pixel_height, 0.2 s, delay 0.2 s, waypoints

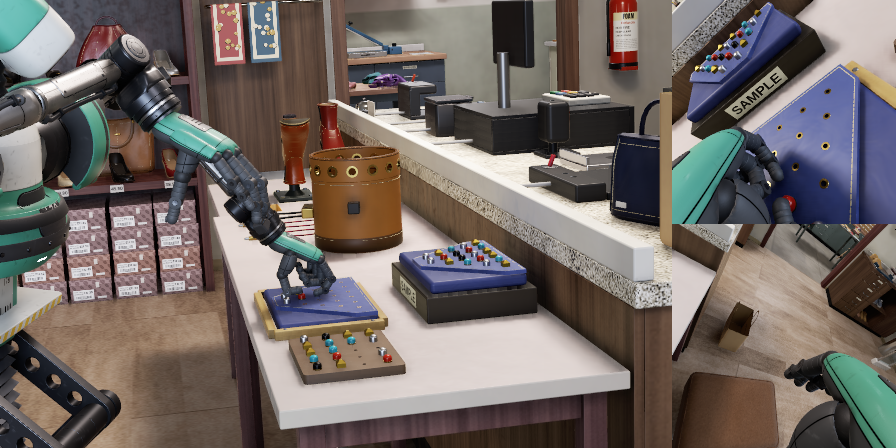R -168 260 1405, 0 100 0, 99 0 -16, 96, tips 15 -12 123, 21 106 124, 4 106 125, -13 107 122, -28 104 102. L -87 559 2073, 0 100 0, -99 0 -17, 8, tips 16 -31 99, 17 -66 107, 6 -44 74, -10 -40 66, -22 -40 59. Camera 590, -1 20 98, 100 6 0

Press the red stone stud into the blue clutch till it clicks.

R220212330500500501500 L308307011500500501508t502508512i501500500m500500500r500500498l500500499
